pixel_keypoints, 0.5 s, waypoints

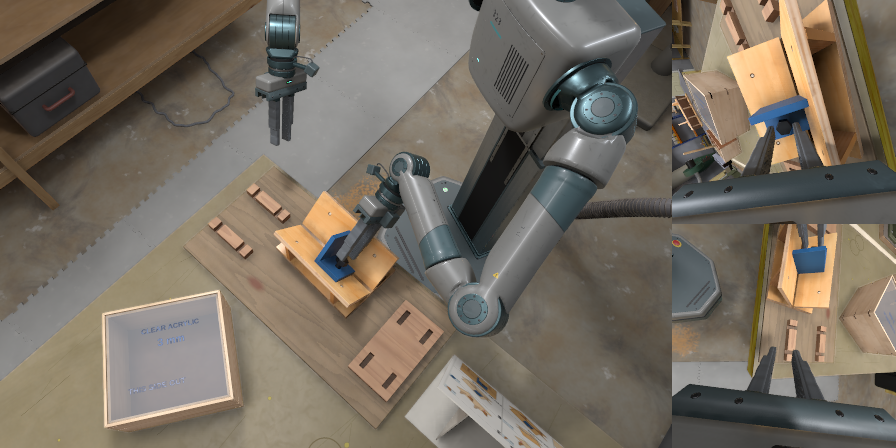R -140 -219 1287, -8 82 57, -64 40 -66, 29. L 29 72 1232, -52 75 42, 61 -2 79, 34. Base. Camera 1254, 2 -43 -90

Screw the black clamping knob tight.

R445302500 L538488501506532498515555503 B500500500
